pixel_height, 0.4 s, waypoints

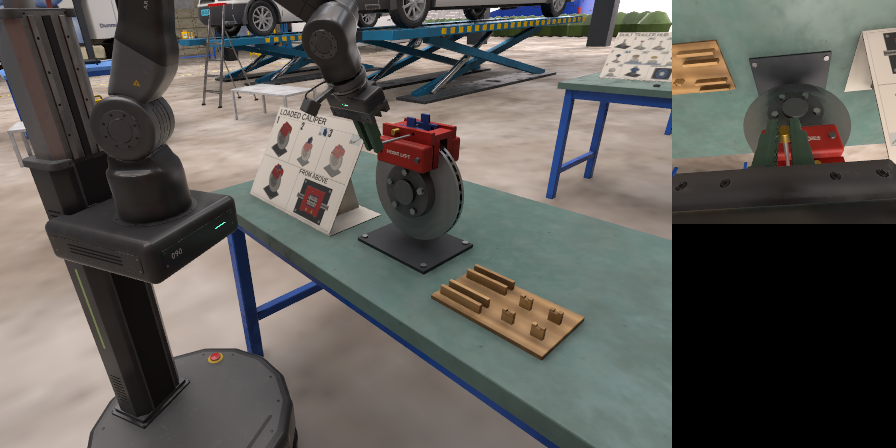R 64 225 811, 34 90 27, -63 0 78, 12. Camera 515, -2 44 90, 100 4 0

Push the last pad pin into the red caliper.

R388139290500499499488
